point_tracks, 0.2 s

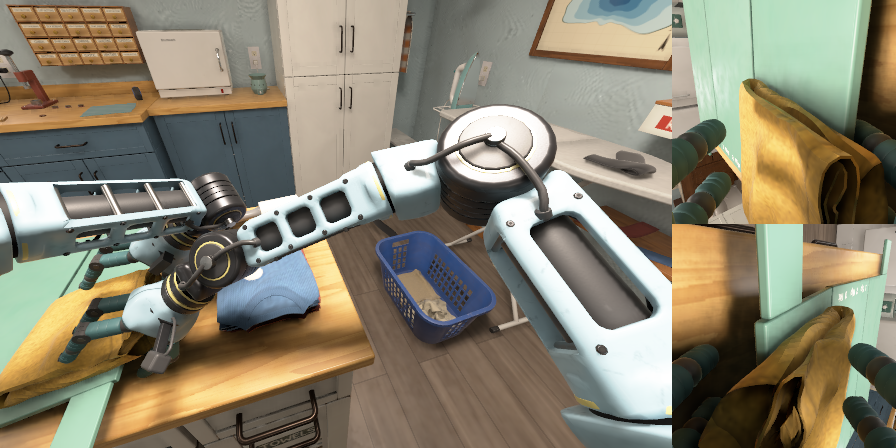R -304 174 370, -78 61 17, -56 -55 -62, 76, tips 18 -46 131, 19 46 131, -19 46 131, -19 -45 131. L -352 101 440, -78 61 16, 56 55 62, 68, tips 19 42 131, 19 -42 131, -19 -42 131, -19 42 131. Base. Camera 1252, 0 -80 -60
0: (173.9, 300.1, 0.349)
1: (149.7, 356.7, 0.399)
2: (75.3, 338.9, 0.340)
3: (0.018, -0.046, 0.131)
4: (0.019, 0.046, 0.131)
5: (-0.019, 0.046, 0.131)
6: (-0.019, -0.045, 0.131)
10: (171.3, 240.5, 0.421)
11: (148.6, 294.1, 0.468)
12: (92.1, 272.3, 0.413)
13: (0.019, 0.042, 0.131)
14: (0.019, -0.042, 0.131)
15: (-0.019, -0.042, 0.131)
16: (-0.019, 0.042, 0.131)
base: (0.000, 0.000, 0.000)

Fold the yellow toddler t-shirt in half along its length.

0: (173.9, 300.1, 0.349)
1: (149.9, 356.7, 0.399)
2: (75.1, 338.8, 0.340)
6: (-0.019, -0.046, 0.132)
10: (172.8, 243.2, 0.424)
11: (150.2, 296.1, 0.471)
12: (94.4, 274.8, 0.416)
15: (-0.019, -0.043, 0.131)
16: (-0.019, 0.041, 0.131)
